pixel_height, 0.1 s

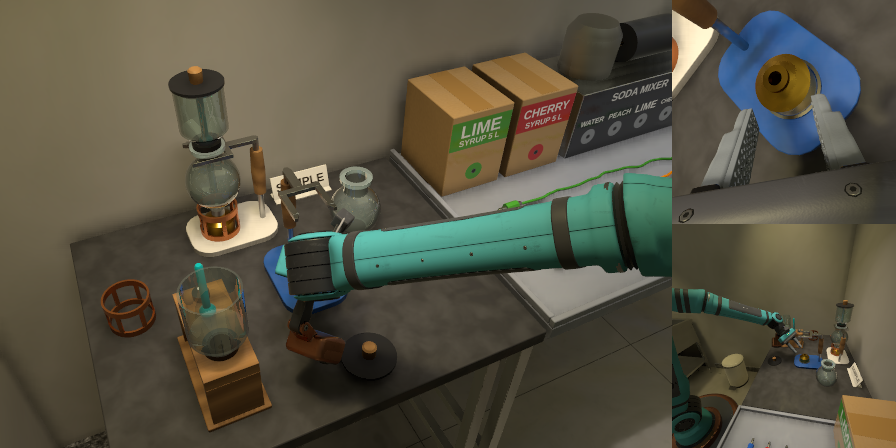R -39 720 703, -8 73 68, 96 25 -15, 42. Camera 811, 0 66 75, 100 0 0

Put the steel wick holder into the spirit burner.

R309269109489513541500
